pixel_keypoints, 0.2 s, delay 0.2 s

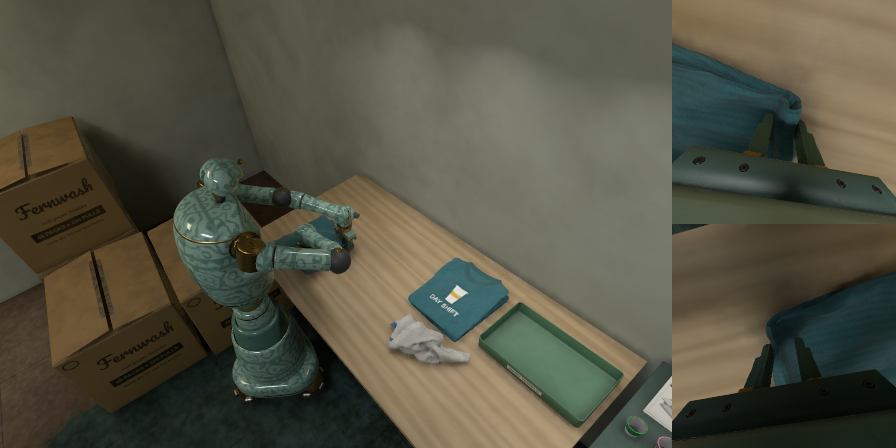R -112 182 1870, 8 67 74, -57 -57 59, 30. L 50 97 1941, 8 67 74, 57 58 -58, 30. Base. Camera 1428, -14 -73 -67

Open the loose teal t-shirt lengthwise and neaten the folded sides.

R472532499478561499472551499 L508503499512533498506523499 B500500500
